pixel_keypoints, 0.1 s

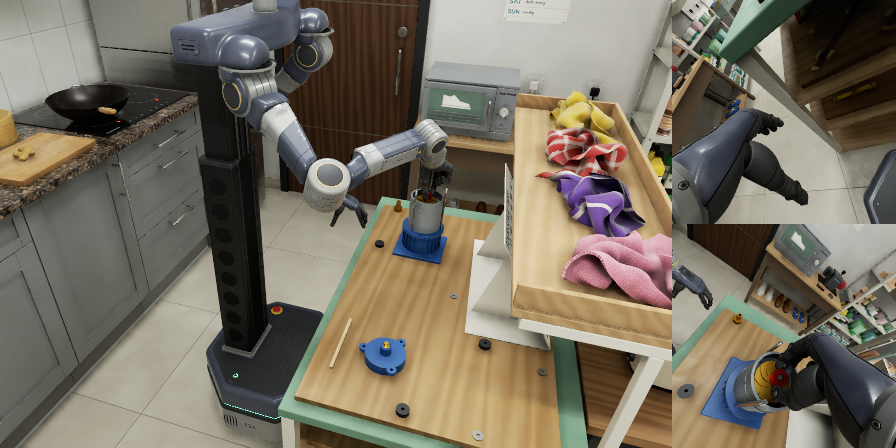R 258 -88 1382, -2 85 53, 44 -47 77, 23, tips 15 26 125, 24 64 126, 7 63 126, -10 40 66, -22 39 59. L 46 1 1857, -2 85 53, -100 -2 0, 96, tips 15 12 123, 21 -106 124, 4 -106 125, -13 -107 122, -28 -104 102. Base. Camera 1655, 2 -85 -53

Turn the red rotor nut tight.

R595393500589454505591449495t502519496i498491497m499496497r500501497l501500498 L512457500496499500526500500
